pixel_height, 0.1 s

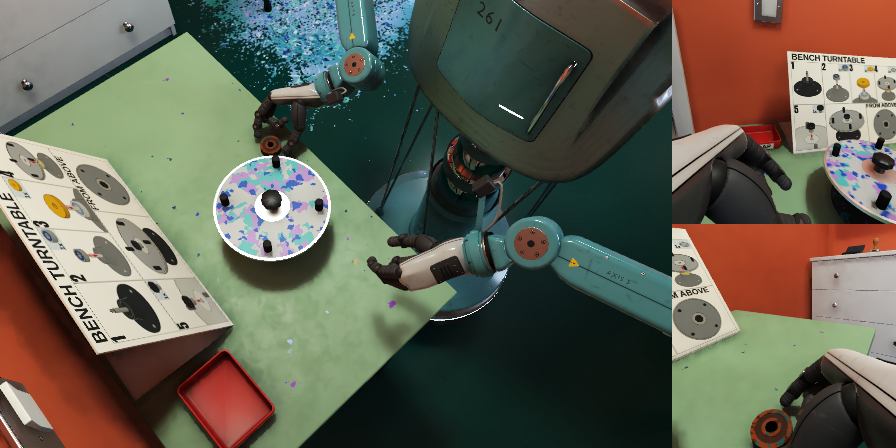R -88 876 576, -38 71 -59, -84 0 54, 34, tips 15 13 124, 15 80 125, 6 44 74. L 106 747 292, -50 71 50, 71 0 70, 17, tips 16 -25 124, 15 -70 126, 7 -44 74. Base. Camera 899, 4 91 41, 100 -4 0

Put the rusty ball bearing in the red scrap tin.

R270142016500500500496t500503500i500497500m500500499 L384251152500500500499t500500500i500500500m500500500 B500500500
